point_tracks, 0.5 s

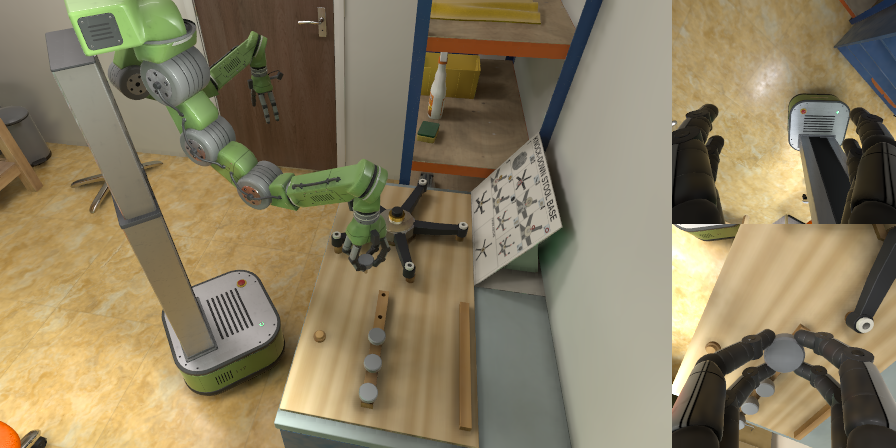R 76 91 1096, 4 73 69, 91 -31 27, 17, tips 20 -15 146, 18 18 145, -18 17 146, -18 -16 146. L -277 -443 1688, 2 72 70, 48 60 -64, 126, tips 18 74 147, 18 -74 147, -18 -74 147, -18 74 147. Base. Camera 991, -2 -72 -70
0: (365.4, 224.7, 1.014)
1: (358.4, 261.4, 1.091)
2: (371.6, 256.5, 1.101)
3: (0.020, -0.015, 0.146)
4: (0.018, 0.018, 0.145)
5: (-0.018, 0.017, 0.146)
6: (-0.018, -0.016, 0.146)
10: (259.8, 80.3, 1.605)
11: (271.3, 117.9, 1.642)
12: (257.3, 101.5, 1.735)
13: (0.018, 0.074, 0.147)
14: (0.018, -0.074, 0.147)
15: (-0.018, -0.074, 0.147)
16: (-0.018, 0.074, 0.147)
base: (0.000, 0.000, 0.000)

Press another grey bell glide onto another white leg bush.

0: (341.6, 189.1, 1.108)
1: (338.6, 224.0, 1.189)
2: (345.9, 221.4, 1.195)
3: (0.018, 0.007, 0.134)
4: (0.019, -0.015, 0.129)
5: (-0.017, -0.016, 0.128)
6: (-0.018, 0.016, 0.127)
10: (259.7, 80.2, 1.605)
11: (271.2, 117.8, 1.642)
12: (257.2, 101.5, 1.735)
